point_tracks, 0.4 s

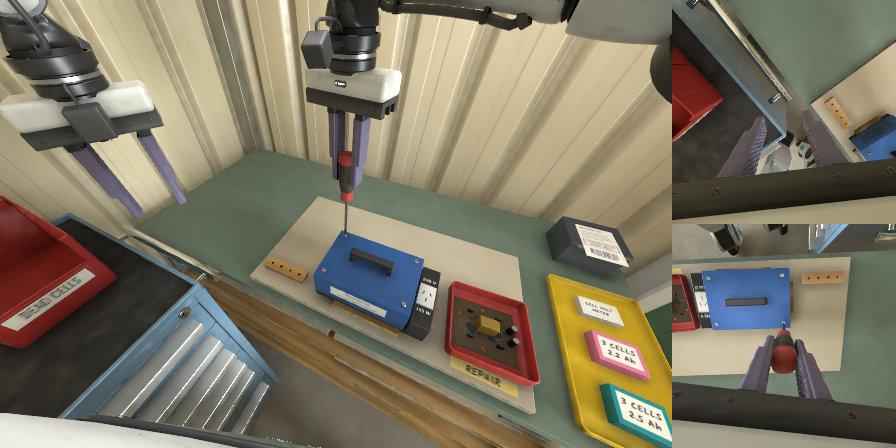R 21 -91 414, 0 71 71, -81 -42 42, 29. L -301 -38 378, 0 70 71, 82 -40 40, 53. Base. Head 8 45. Camera 497, 0 -71 -71
0: (348.8, 103.8, 0.329)
1: (357.3, 178.4, 0.404)
2: (335.6, 169.9, 0.425)
10: (104.8, 129.2, 0.293)
11: (180.7, 192.8, 0.393)
12: (130.9, 208.6, 0.363)
base: (0.000, 0.000, 0.000)
head: (0.138, 0.787)

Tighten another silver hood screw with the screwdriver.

0: (349.7, 103.4, 0.329)
1: (351.8, 173.0, 0.416)
2: (341.6, 174.8, 0.412)
10: (104.9, 129.4, 0.292)
11: (180.8, 193.0, 0.392)
12: (131.0, 208.9, 0.363)
